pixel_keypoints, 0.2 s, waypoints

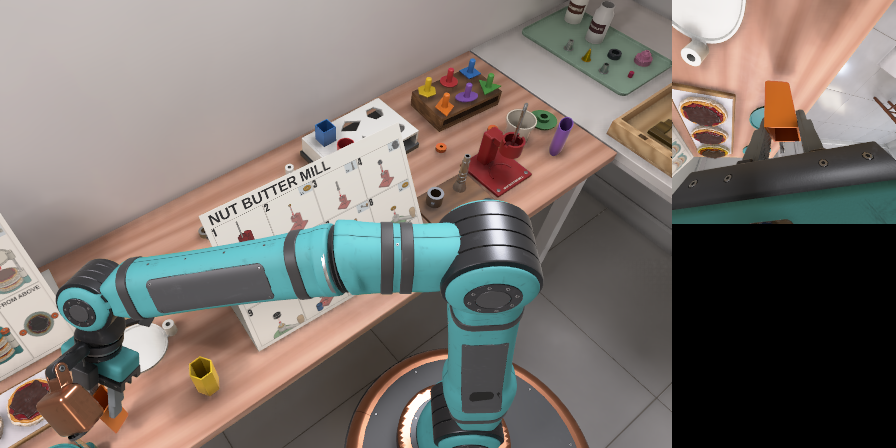R -381 295 909, -15 86 48, 93 29 -23, 34. Base. Camera 1006, 0 -60 -80

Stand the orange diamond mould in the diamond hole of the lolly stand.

R261643452252722456277739456 B500500500
